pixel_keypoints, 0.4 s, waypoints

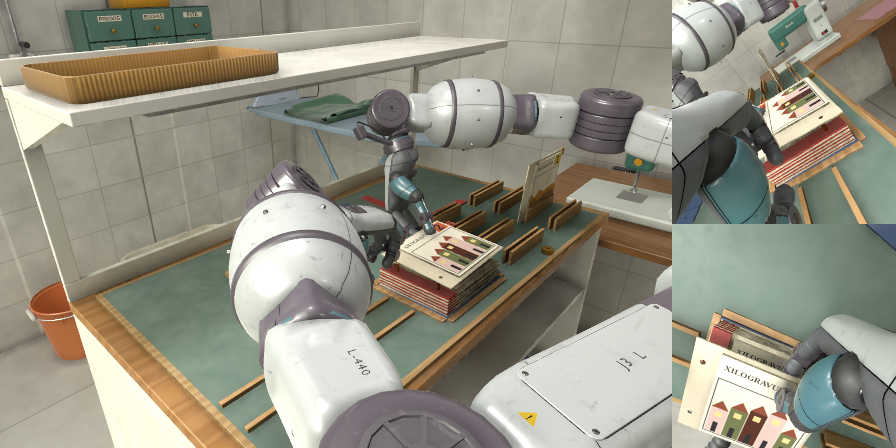R 187 5 947, 54 66 -52, -19 70 68, 0, tips 26 65 147, 31 84 155, 5 85 155. L 71 86 825, 20 79 58, -68 54 -50, 14, tips 24 -34 134, 26 -82 136, 9 -54 93. Base. Camera 519, -2 -90 -43

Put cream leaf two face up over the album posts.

R557446502595496502592507502t502513494i499490497m501495498 L528491500533584498547564501t500500500i500500500m500500500 B500500500
